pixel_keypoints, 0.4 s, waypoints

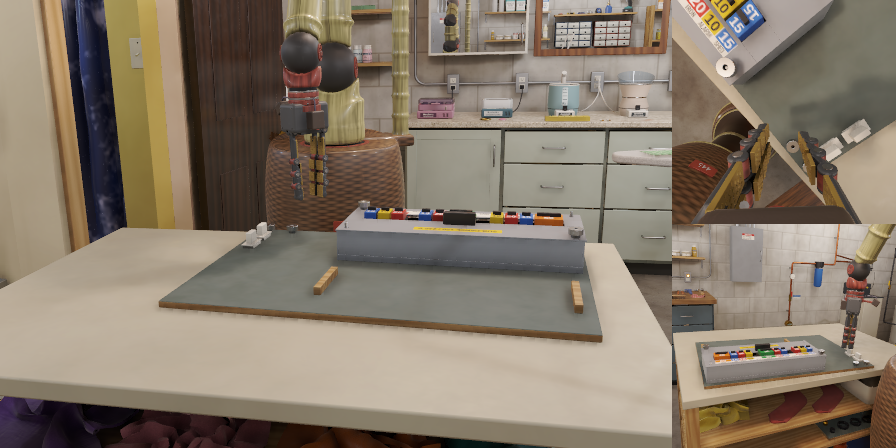R -58 -75 1479, 4 97 24, -77 19 -61, 38. Camera 410, -3 -97 -25

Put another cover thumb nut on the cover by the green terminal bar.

R452389521464468522444476521
